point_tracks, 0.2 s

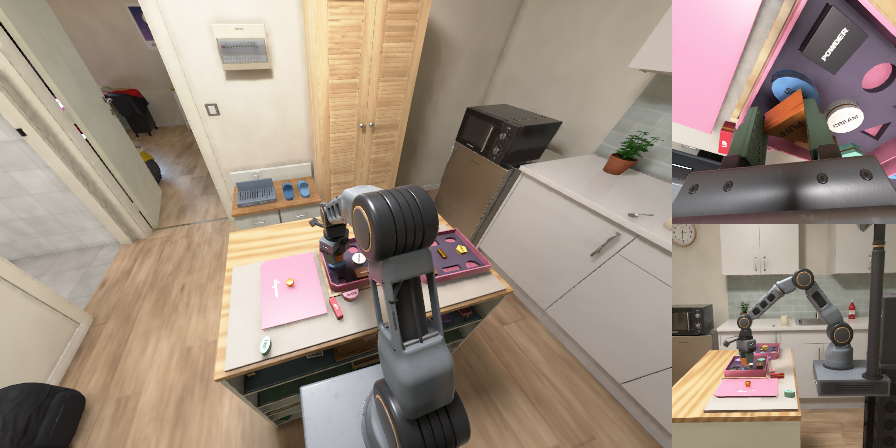R -5 110 772, 0 75 66, 55 -55 63, 39. Base. Camera 1581, 0 -75 -66
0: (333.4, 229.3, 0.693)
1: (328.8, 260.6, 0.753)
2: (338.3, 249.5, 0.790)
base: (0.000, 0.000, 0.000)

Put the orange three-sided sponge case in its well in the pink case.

0: (349.7, 225.8, 0.705)
1: (344.3, 255.7, 0.769)
2: (352.3, 247.1, 0.799)
